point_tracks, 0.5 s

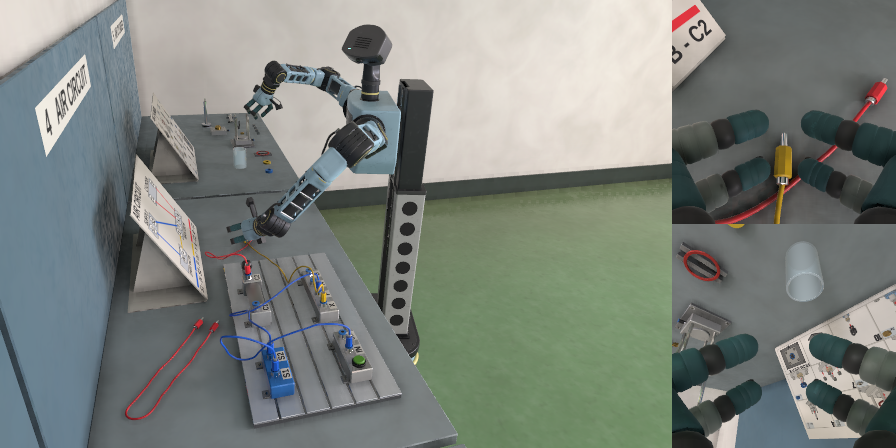R -338 -446 2056, -47 65 59, -48 38 -79, 29, tips 19 -23 109, 19 23 109, -19 23 109, -19 -23 109. L -295 24 1555, -57 13 81, 77 -26 59, 18, tips 19 18 108, 19 -17 108, -19 -17 108, -19 17 108. Base. Camera 1586, 4 -89 -45
0: (264.8, 92.3, 1.984)
1: (257.2, 114.4, 2.075)
2: (249.9, 116.8, 2.036)
3: (0.019, -0.023, 0.109)
4: (0.019, 0.023, 0.109)
5: (-0.019, 0.023, 0.109)
6: (-0.019, -0.023, 0.109)
10: (258.3, 226.0, 1.458)
11: (246.4, 229.0, 1.567)
12: (235.7, 232.3, 1.544)
13: (0.019, 0.018, 0.108)
14: (0.019, -0.017, 0.108)
15: (-0.019, -0.017, 0.108)
16: (-0.019, 0.017, 0.108)
base: (0.000, 0.000, 0.000)

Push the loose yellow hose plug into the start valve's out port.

0: (264.8, 92.3, 1.984)
1: (257.1, 114.5, 2.075)
2: (249.9, 116.9, 2.036)
10: (252.6, 231.3, 1.453)
11: (240.8, 234.1, 1.561)
12: (230.3, 237.4, 1.539)
13: (0.019, 0.017, 0.110)
14: (0.019, -0.017, 0.109)
15: (-0.019, -0.018, 0.109)
16: (-0.019, 0.017, 0.109)
